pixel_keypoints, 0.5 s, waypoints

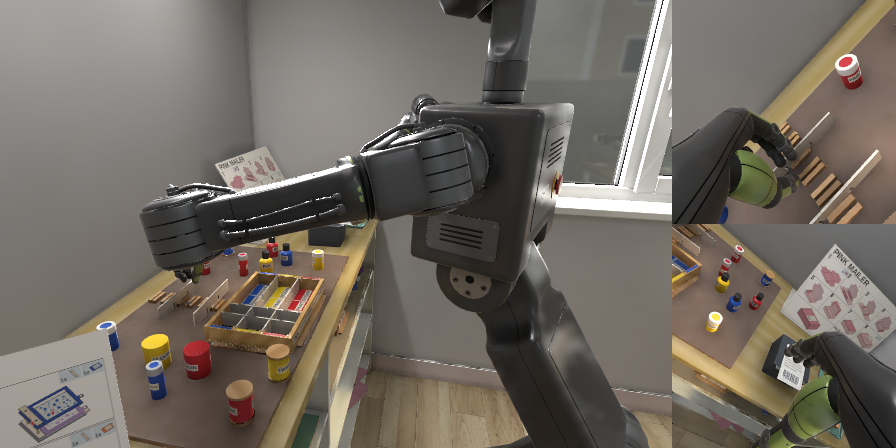R 140 -134 1146, 1 94 33, -97 -7 22, 96, tips 15 -12 123, 21 106 124, 4 106 125, -13 107 122, -28 104 102. L -337 122 911, 0 94 34, 88 16 -44, 12, tips 15 -33 124, 24 -60 125, 6 -60 125, -10 -40 66, -21 -39 59. Base. Camera 1301, 0 -94 -33

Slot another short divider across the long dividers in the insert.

R548368501 L336513525350585526336582519t500500500i500499500m500500500r500500500l500500500 B500500500
